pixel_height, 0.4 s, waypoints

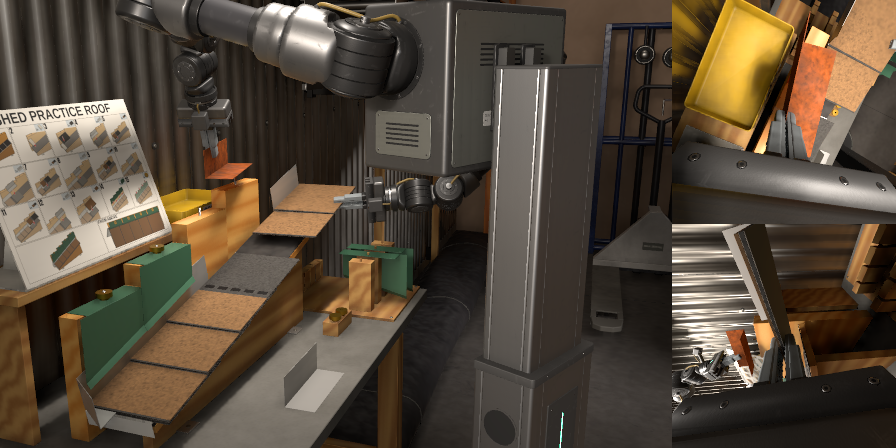R 3 370 1758, -100 8 2, 8 98 20, 6. L -283 208 1562, 5 92 38, 99 0 -13, 1. Base. Camera 652, 0 24 97, 100 1 0

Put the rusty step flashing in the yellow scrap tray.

R338201284500500502495 L179152433496487500499 B500500500
